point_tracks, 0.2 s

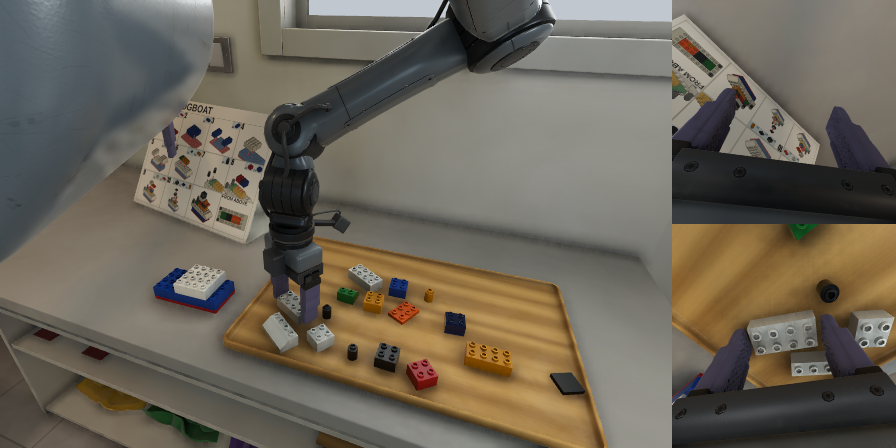R -71 133 635, -3 88 47, 66 37 -65, 72. L -398 -152 773, -2 88 48, -99 3 -10, 94. Base. Camera 451, 2 -88 -47
0: (291.5, 240.2, 0.578)
1: (278.5, 287.3, 0.665)
2: (310.3, 314.6, 0.605)
10: (130.7, 89.6, 0.716)
11: (115.6, 150.3, 0.767)
12: (172.9, 149.8, 0.779)
base: (0.000, 0.000, 0.000)

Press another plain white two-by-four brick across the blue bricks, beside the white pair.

0: (291.5, 240.3, 0.578)
1: (282.2, 290.5, 0.658)
2: (306.0, 310.9, 0.612)
10: (130.7, 89.7, 0.716)
11: (115.7, 150.3, 0.767)
12: (172.9, 149.8, 0.779)
